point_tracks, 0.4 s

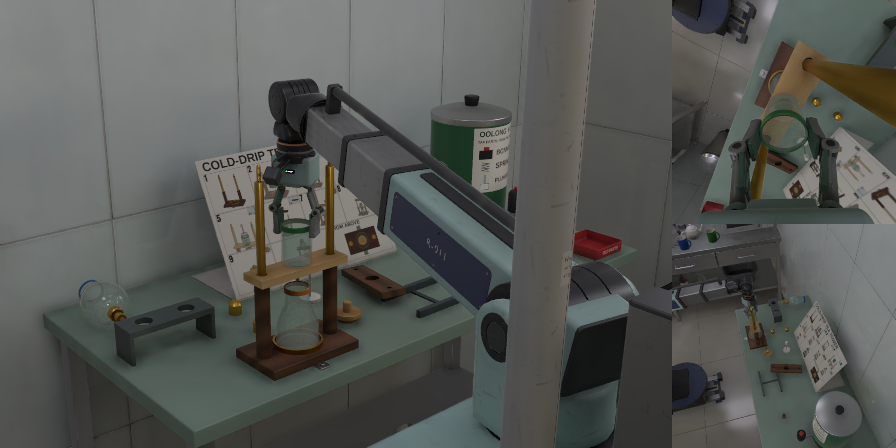R -70 6 1621, 0 94 33, -94 -11 32, 55. Base. Camera 791, 0 -94 -33
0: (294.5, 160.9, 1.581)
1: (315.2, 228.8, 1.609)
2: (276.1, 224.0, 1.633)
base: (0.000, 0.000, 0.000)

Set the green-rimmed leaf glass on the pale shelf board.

0: (294.4, 161.6, 1.582)
1: (318.4, 229.8, 1.608)
2: (273.0, 224.3, 1.635)
